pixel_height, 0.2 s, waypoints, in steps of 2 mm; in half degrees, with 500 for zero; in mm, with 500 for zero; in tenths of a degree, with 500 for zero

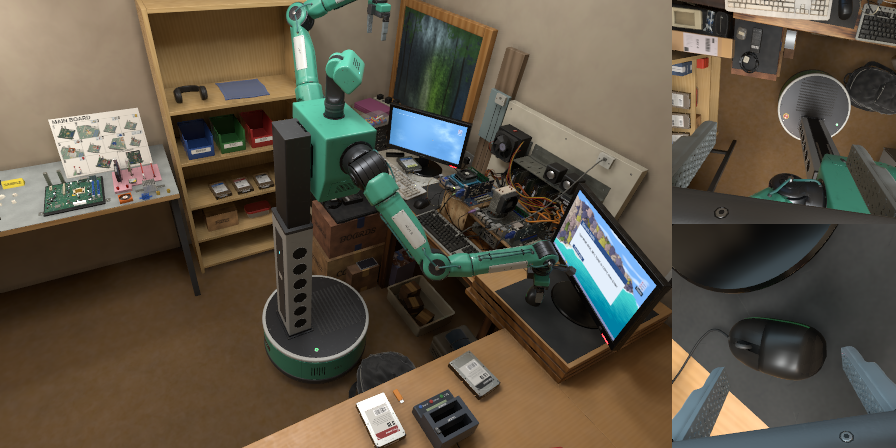R 815 1140 1045, 28 95 11, -25 18 -95, 94. L 194 482 1863, 0 100 0, 43 0 -90, 110. Base. Camera 2068, 3 64 77, 100 -5 0

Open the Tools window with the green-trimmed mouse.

R537287464 L376033793500500500500 B500500500
